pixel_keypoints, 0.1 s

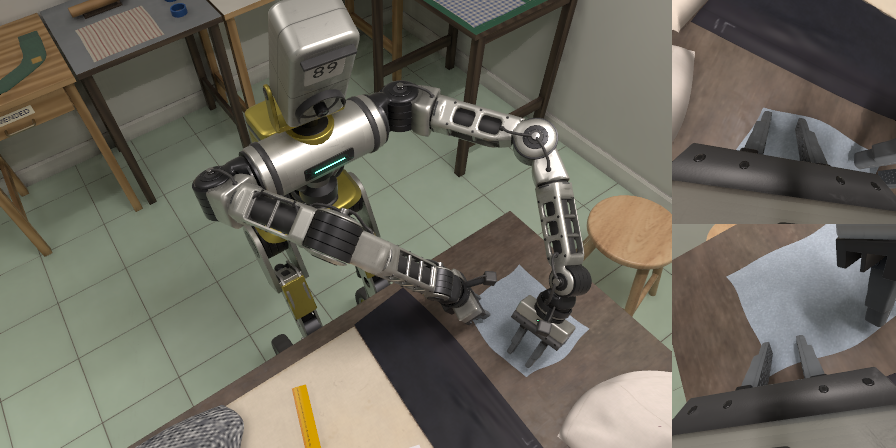R 330 190 1269, 60 33 73, 32 73 -60, 35. L 400 282 1190, -29 82 50, -69 -54 49, 35. Base. Camera 1952, -8 -61 -79

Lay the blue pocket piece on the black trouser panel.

R618609510635612510646641510 L709638511672686510693711510 B500500500
